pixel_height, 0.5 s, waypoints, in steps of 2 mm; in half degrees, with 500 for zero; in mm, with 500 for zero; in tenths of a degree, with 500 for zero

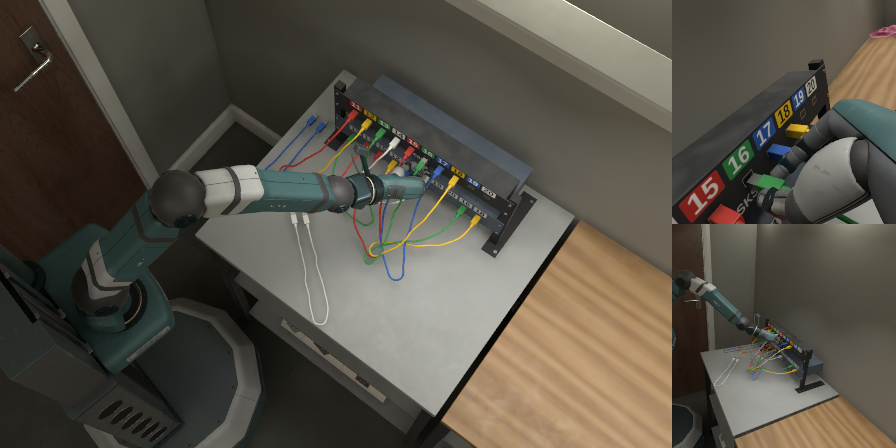R 166 1471 746, 38 56 73, 90 -3 -44, 3, tips 16 34 124, 16 59 126, 7 45 63. Base. Camera 2480, -1 92 38, 100 1 0

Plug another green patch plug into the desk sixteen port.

R419166505500500500497t501508498i501491497m500500500 B500500500
